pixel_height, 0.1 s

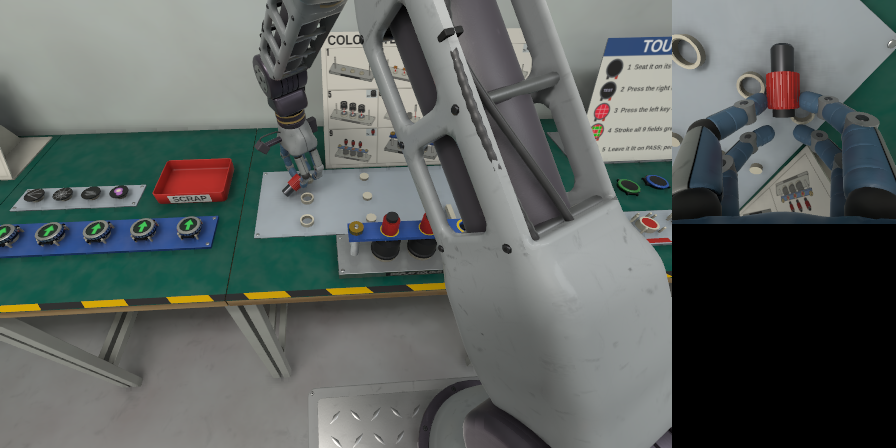R -77 499 565, 9 100 3, -58 3 82, 28, tips 18 -22 147, 18 22 147, -18 17 146, -18 -18 145. Base. Head -4 51. Camera 546, 0 78 63, 100 0 0

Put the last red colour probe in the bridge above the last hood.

R303172052497501510485t500503499i500495499m500500500r500500500 B500500500
